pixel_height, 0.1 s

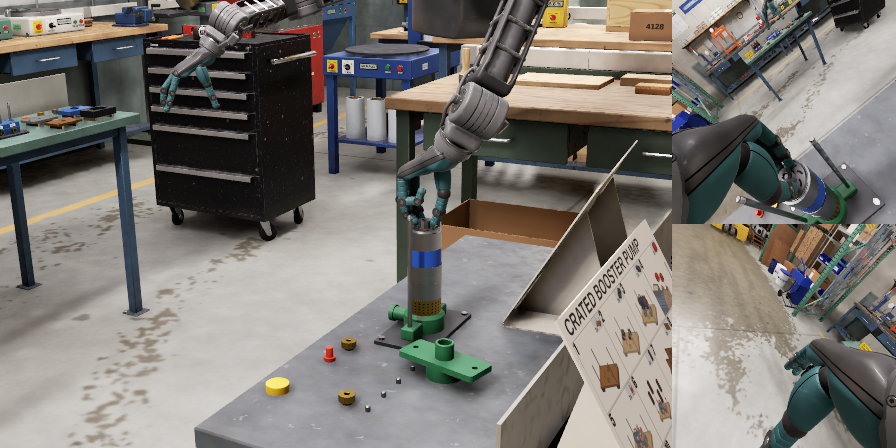R -360 372 2183, 0 100 0, -97 0 -23, 96, tips 15 -12 123, 21 106 124, 4 106 125, -13 107 122. L 142 454 1477, 0 100 0, 80 0 -60, 17, tips 15 -29 125, 24 -60 126, 7 -63 126, -10 -40 66. Base. Camera 663, -1 30 95, 100 2 0

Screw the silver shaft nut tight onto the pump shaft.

R190104291 L424217209500533500484t501493498i499503498m499506498r500500500 B500500500
